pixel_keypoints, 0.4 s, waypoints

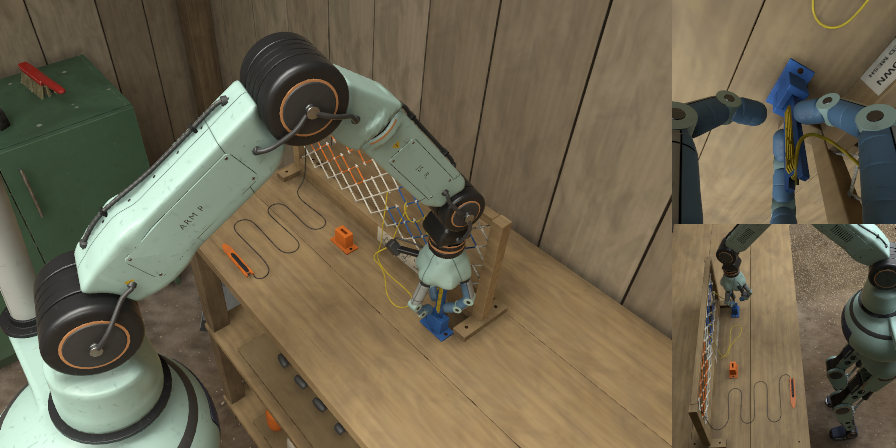R 184 146 1092, 2 73 68, 80 -42 43, 23, tips 0 -23 134, 16 8 139, -15 8 139. Base. Camera 1742, -1 -74 -68

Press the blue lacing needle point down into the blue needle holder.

R606548497594622500605611494t500500500i497499501m503500501 B500500500
